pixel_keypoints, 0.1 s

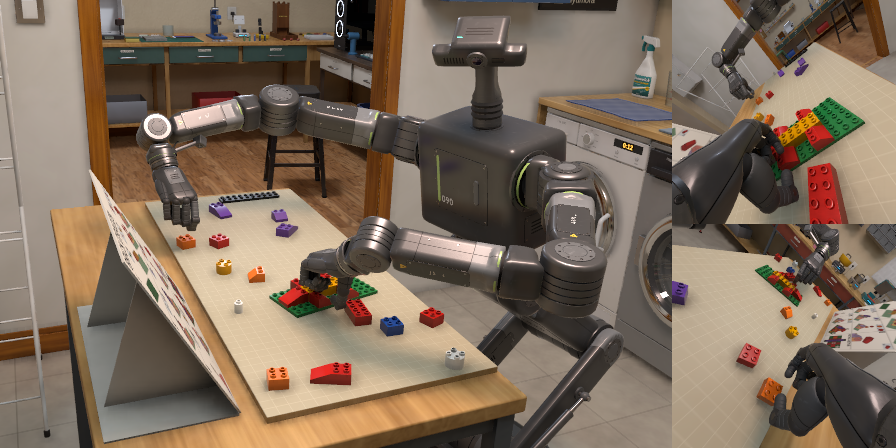R -333 12 1595, -4 93 36, 60 31 -74, 14, tips 18 27 107, 17 68 108, 6 44 74, -10 40 66, -21 39 59. L -19 138 1348, -18 83 52, 56 52 -64, 15, tips 18 -27 106, 17 -69 112, 6 -44 74, -10 -40 65, -21 -39 59. Base. Camera 642, 4 -93 -35

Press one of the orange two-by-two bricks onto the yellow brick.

R347442505345514507353523504t500500500i500500500m500500500r500500500l500500500 L503516498499607494485589496i500500498m500500499r500500501l501500499 B500500500
